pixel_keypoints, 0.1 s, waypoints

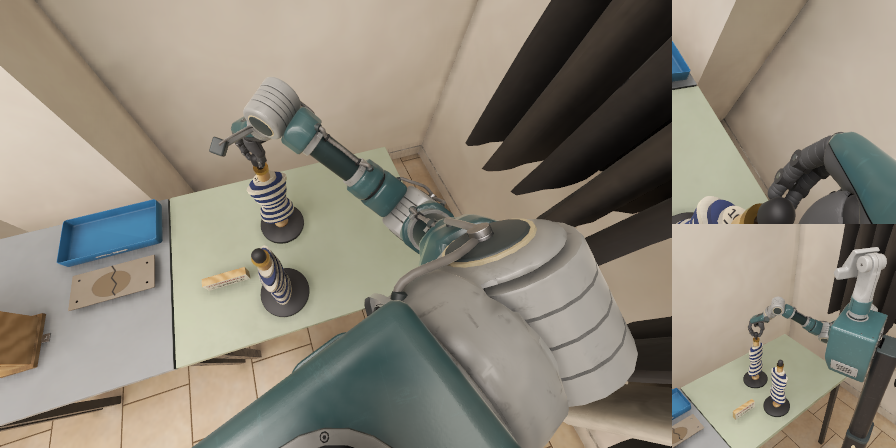R -188 -156 642, -1 45 89, -70 -65 32, 20, tips 15 29 124, 24 64 125, 6 64 126, -10 43 56, -22 42 51. Base. Head -34 63. Camera 853, 0 -45 -89

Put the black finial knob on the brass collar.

R406340506424405508418396502t500518494i499493497m500490496r500499501l500500500 B500499500 E504500
